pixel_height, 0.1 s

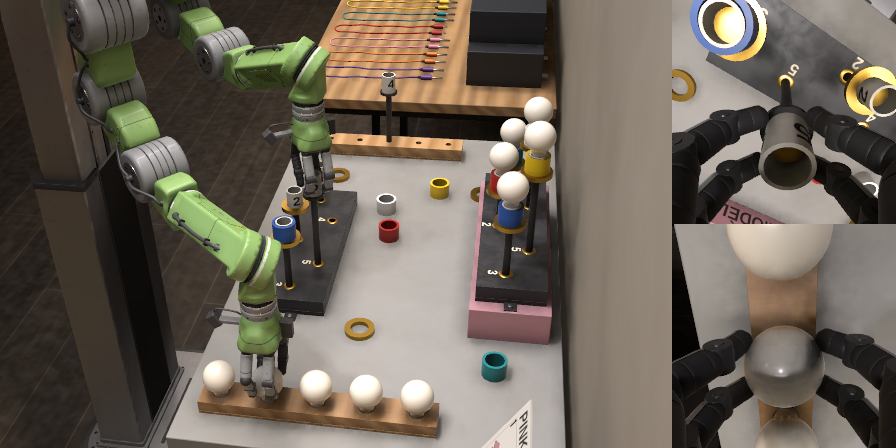R -159 1052 1106, 0 100 0, 18 0 98, 41, tips 19 -28 147, 18 29 147, -18 29 147, -18 -29 147. L -80 895 1475, 0 100 0, -33 0 94, 24, tips 19 21 146, 18 -18 146, -18 -19 145, -18 20 146. Base. Camera 1121, -2 56 83, 100 4 0

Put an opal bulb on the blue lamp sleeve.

R266378069500500500484t500506497i500490497m500490497r500509497 L312183227500500500523t499510501i500488501m500488501r500512500 B500500500
